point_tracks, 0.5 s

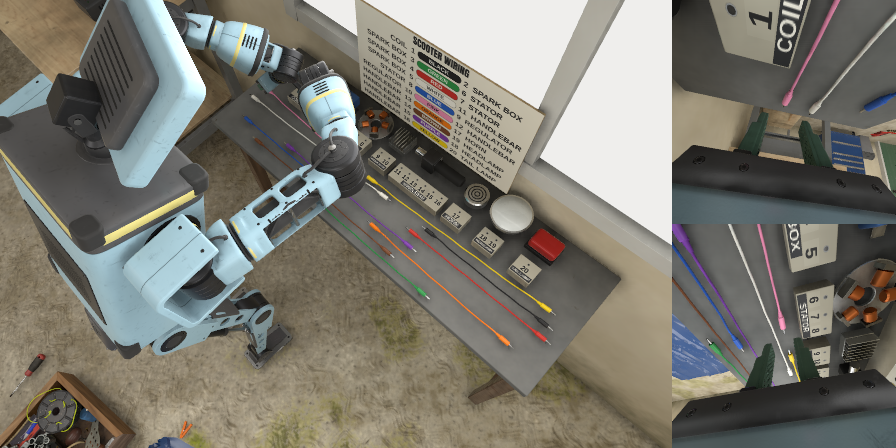R 14 -226 1316, 29 57 77, 71 -67 23, 28. L -207 -433 1462, -39 -8 92, -69 68 -24, 44. Base. Camera 1189, -10 -41 -91
0: (326.5, 106.7, 1.224)
1: (333.8, 145.5, 1.311)
2: (346.2, 134.4, 1.322)
10: (278.0, 71.7, 1.352)
11: (259.0, 86.5, 1.454)
12: (274.3, 73.6, 1.469)
base: (0.000, 0.000, 0.000)

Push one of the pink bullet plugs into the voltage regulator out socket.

0: (326.4, 106.7, 1.224)
1: (333.8, 145.5, 1.311)
2: (346.2, 134.4, 1.322)
10: (277.2, 73.1, 1.358)
11: (262.1, 84.3, 1.464)
12: (270.7, 77.4, 1.472)
